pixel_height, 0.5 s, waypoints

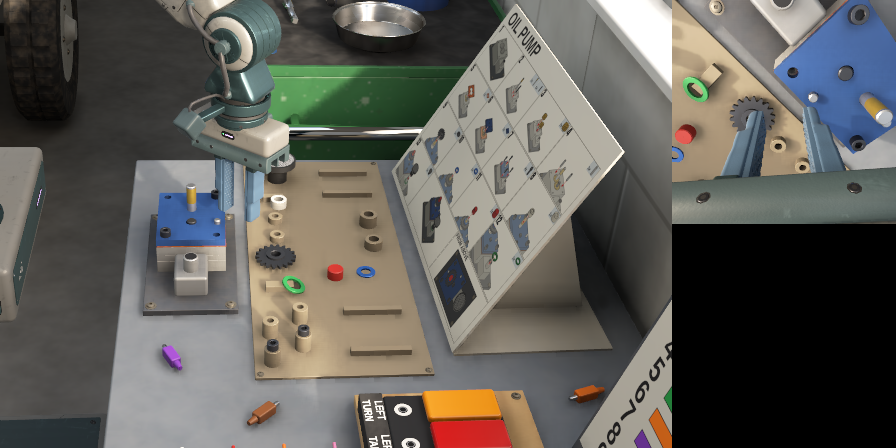R -82 684 1119, -1 100 0, -85 -1 53, 29. Base. Camera 766, 3 53 85, 100 -5 0

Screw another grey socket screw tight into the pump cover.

R272247082500383499504 B500500500
